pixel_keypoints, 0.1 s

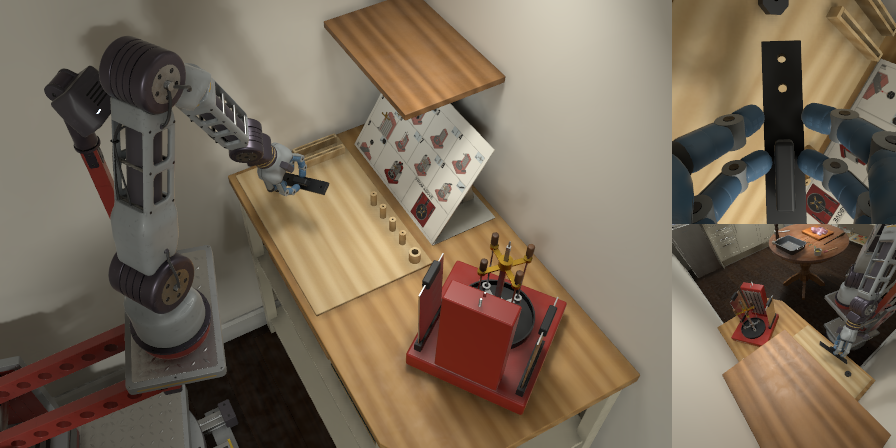R -107 -113 1749, 35 26 90, 40 -91 11, 25, tips 18 -21 147, 18 20 146, -18 17 146, -18 -17 146. Base. Camera 1421, -5 -64 -77

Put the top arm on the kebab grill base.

R439410490461449487467419489t500500500m500483493r500517493
